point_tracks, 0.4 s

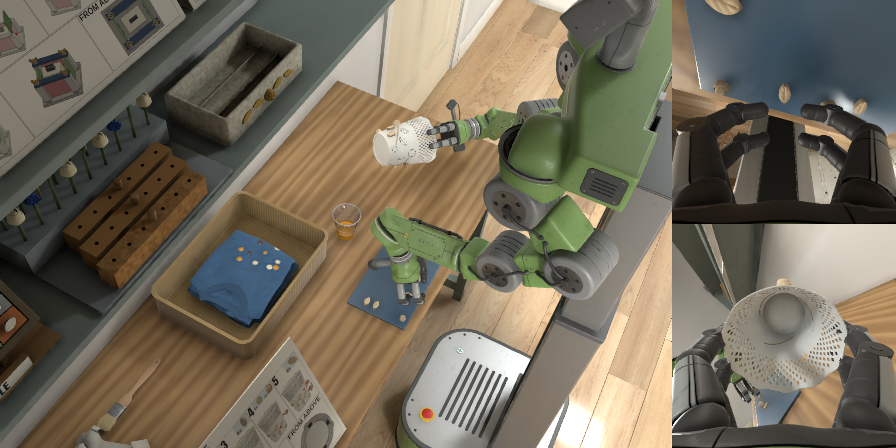R 227 -225 2028, -89 23 -40, -41 -3 91, 112, tips 18 -64 147, 18 64 147, -18 64 147, -18 -62 147. L 202 167 1878, 31 63 71, 14 -77 62, 31, tips 18 24 131, 18 -23 131, -18 -24 131, -18 24 131. Base. Camera 1606, 3 -62 -78
0: (455.5, 131.4, 2.075)
1: (431.9, 137.7, 1.968)
2: (406.7, 141.4, 2.088)
3: (0.018, -0.064, 0.147)
4: (0.018, 0.064, 0.147)
5: (-0.018, 0.064, 0.147)
6: (-0.018, -0.062, 0.147)
10: (404.1, 261.4, 1.792)
11: (416.5, 281.5, 1.894)
12: (415.0, 298.4, 1.862)
13: (0.018, 0.024, 0.131)
14: (0.018, -0.023, 0.131)
15: (-0.018, -0.024, 0.131)
16: (-0.018, 0.024, 0.131)
base: (0.000, 0.000, 0.000)

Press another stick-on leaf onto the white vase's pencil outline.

0: (455.5, 131.4, 2.075)
1: (430.5, 137.9, 1.974)
2: (408.0, 141.1, 2.081)
3: (0.018, -0.037, 0.150)
4: (0.019, 0.022, 0.148)
5: (-0.017, 0.021, 0.148)
6: (-0.017, -0.025, 0.148)
10: (404.0, 265.9, 1.807)
11: (416.3, 288.1, 1.904)
12: (414.9, 300.2, 1.881)
13: (0.018, 0.017, 0.131)
14: (0.018, -0.015, 0.131)
15: (-0.018, -0.015, 0.131)
16: (-0.018, 0.015, 0.131)
